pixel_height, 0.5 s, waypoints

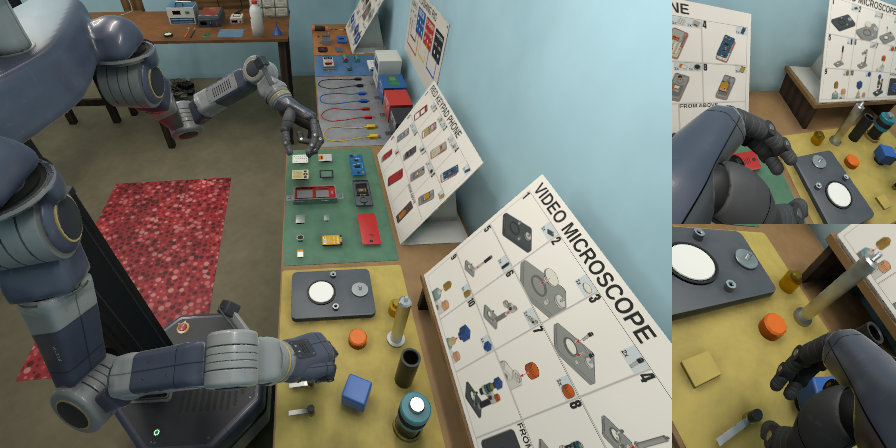R -46 666 285, 0 100 0, 83 0 56, 27, tips 15 26 124, 24 67 125, 6 68 126, -10 40 66, -21 39 60. L -83 491 735, -5 57 -82, -100 0 6, 30, tips 15 -24 124, 24 -69 126, 6 -69 125, -10 -40 66, -22 -39 60. Base. Camera 739, 0 71 71, 100 -1 0

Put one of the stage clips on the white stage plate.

R309379027500500500499i500500500m500500500r500500500l500500500 L299149248500500500501t500500500i500500500m500500500r500500500l500500500
